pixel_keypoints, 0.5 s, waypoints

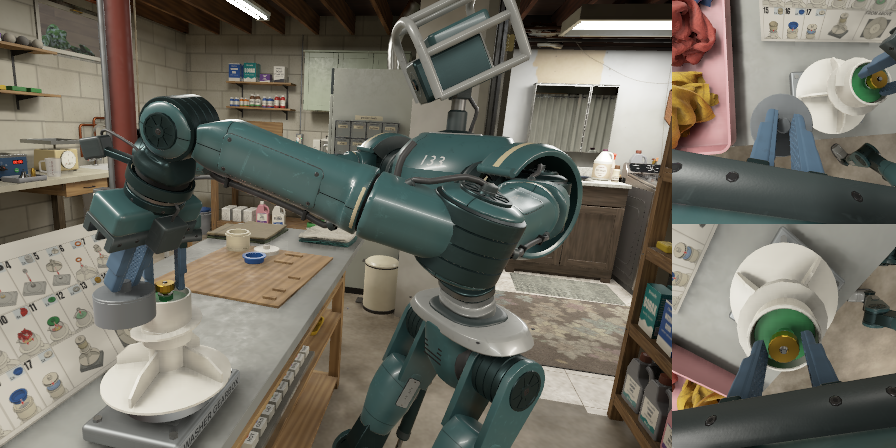R -281 99 709, -5 97 22, 80 -9 59, 37. L -256 64 519, -48 77 41, 47 -17 87, 14. Base. Camera 507, 5 -97 -22

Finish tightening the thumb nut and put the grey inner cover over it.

R327482500326598485333580514 L319459500296573488281580512 B500500500
